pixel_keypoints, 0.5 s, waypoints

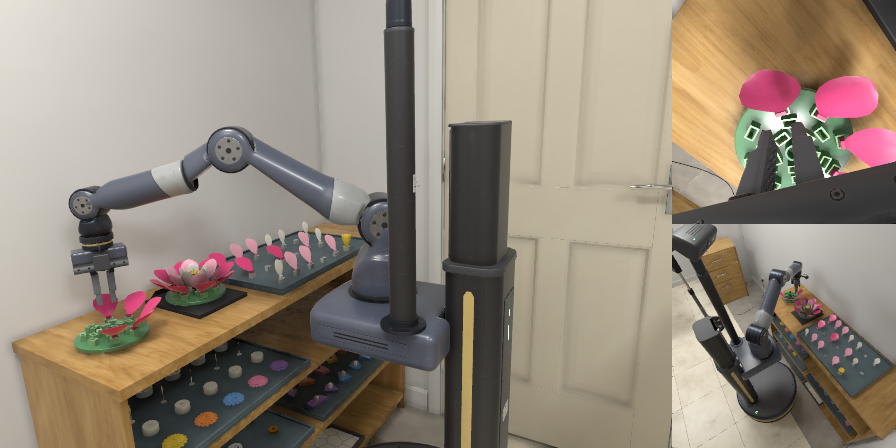R -530 171 1083, 5 98 20, 85 -15 50, 17. Base. Camera 468, -4 -97 -22

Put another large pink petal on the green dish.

R281492536279569532299562537
